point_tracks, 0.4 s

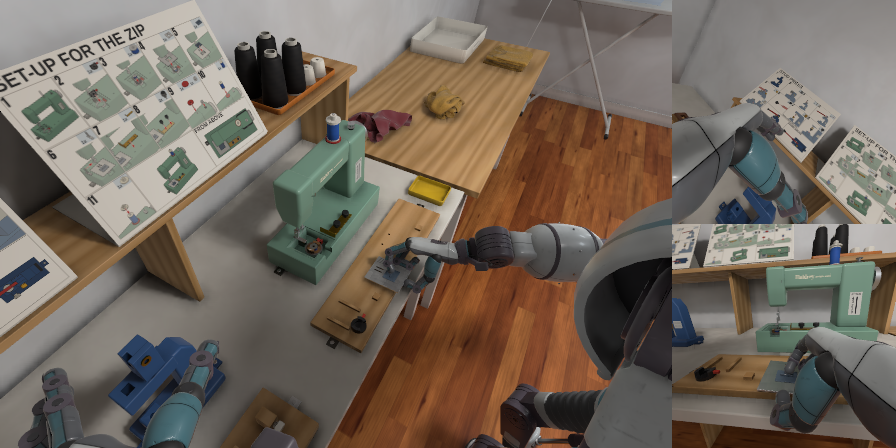R 159 143 1016, -61 73 32, -71 -68 19, 20, tips 25 31 133, 26 85 137, 9 56 79. L -206 151 399, -33 -42 85, 94 -15 29, 119, tips 21 13 152, 30 -130 154, 6 -130 154. Base. Camera 850, 1 -69 -72
0: (427.1, 245.0, 0.977)
1: (401.4, 282.9, 1.012)
2: (390.2, 272.3, 1.020)
3: (0.025, 0.031, 0.133)
4: (0.026, 0.085, 0.137)
5: (0.009, 0.056, 0.079)
10: (118.1, 486.1, 0.297)
11: (205.3, 353.3, 0.419)
12: (56.8, 388.9, 0.379)
13: (0.021, 0.013, 0.152)
14: (0.030, -0.130, 0.154)
15: (0.006, -0.130, 0.154)
base: (0.000, 0.000, 0.000)

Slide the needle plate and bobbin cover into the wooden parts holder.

0: (426.4, 247.0, 0.983)
1: (399.0, 282.7, 1.019)
2: (391.9, 276.0, 1.024)
3: (0.025, 0.036, 0.131)
4: (0.027, 0.074, 0.133)
10: (117.5, 486.1, 0.298)
11: (204.8, 353.4, 0.420)
12: (56.3, 389.1, 0.379)
